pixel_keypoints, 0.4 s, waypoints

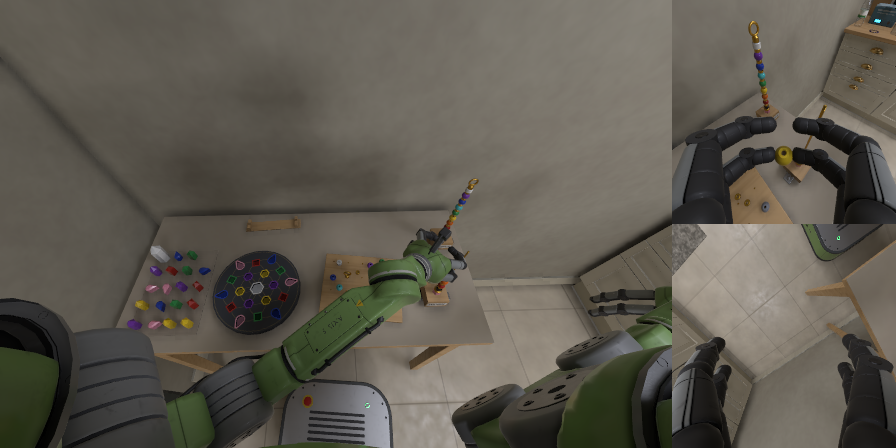R 647 217 572, 0 58 81, -83 -46 33, 126, tips 18 -74 147, 18 74 147, -18 74 147, -18 -74 147. L 255 62 634, 63 -15 76, 67 61 -43, 15, tips 18 16 131, 18 -15 130, -18 -16 131, -18 16 131. Base. Camera 812, 0 -58 -81

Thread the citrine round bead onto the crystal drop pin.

R854621500 L610544391637538397627524397t500500499i500500500m500504498r500496498 B500500500
